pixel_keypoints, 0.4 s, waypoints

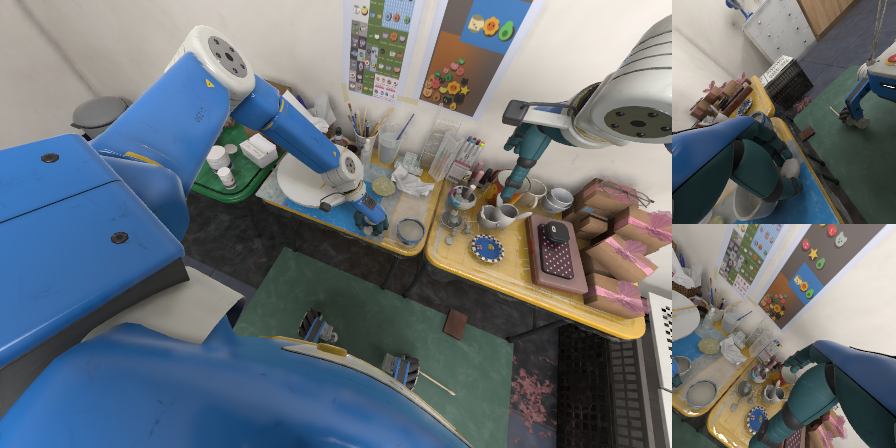R 286 -92 410, 0 53 85, 42 -77 48, 96, tips 15 -12 123, 21 106 124, 4 106 125. L 96 15 755, 0 52 85, -92 -34 20, 27, tips 15 -25 124, 21 -67 125, 4 -67 125. Base. Camera 665, 0 -53 -85

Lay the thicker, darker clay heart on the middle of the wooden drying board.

R730310500670452500675382500 L536434368523477383537480391t500497500i500502500m500501499
